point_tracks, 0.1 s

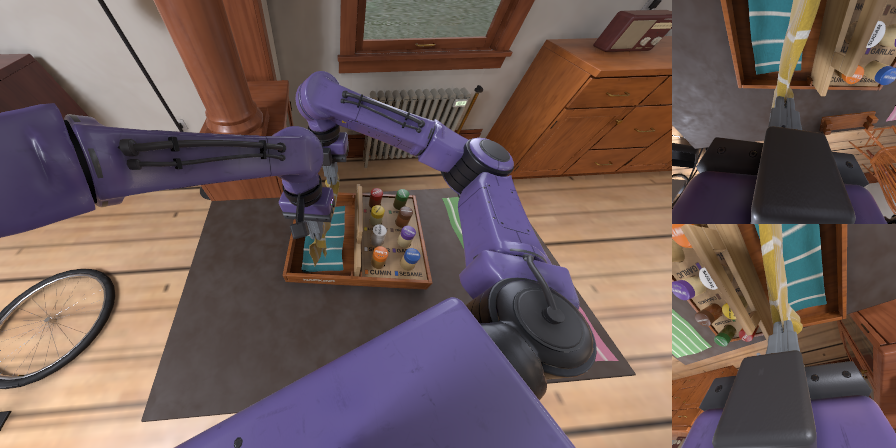R -10 -125 609, 11 59 80, -98 -8 19, 2. L -44 18 512, 10 59 80, 98 8 -19, 2. Base. Head -25 55. Camera 640, 0 -57 -82
0: (324.7, 137.6, 0.513)
1: (335.2, 177.1, 0.607)
2: (327.3, 176.8, 0.611)
10: (304.6, 194.3, 0.416)
11: (320.3, 231.3, 0.510)
12: (311.0, 230.4, 0.514)
base: (0.000, 0.000, 0.000)
head: (-0.437, 0.960)

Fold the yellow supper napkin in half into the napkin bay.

0: (330.2, 137.8, 0.530)
1: (341.7, 175.1, 0.625)
2: (333.6, 175.8, 0.629)
10: (323.3, 193.4, 0.432)
11: (337.8, 228.0, 0.527)
12: (328.2, 228.3, 0.530)
head: (-0.437, 0.959)
